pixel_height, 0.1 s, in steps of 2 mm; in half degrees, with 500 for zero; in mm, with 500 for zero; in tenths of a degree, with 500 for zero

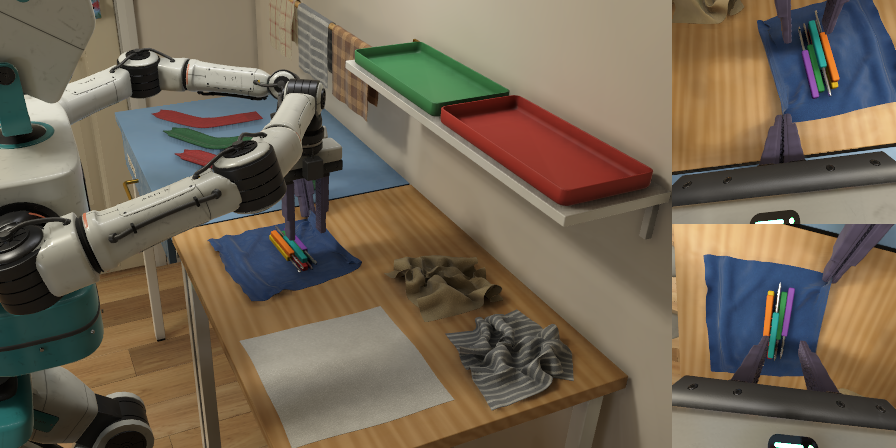R -54 714 1225, -1 100 1, 89 0 45, 51. L -56 755 1368, 18 89 -41, -92 0 -39, 2. Base. Camera 1554, 0 50 87, 100 0 0

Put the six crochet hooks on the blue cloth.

R312228421500500500500 L307210399504500502502 B500500500
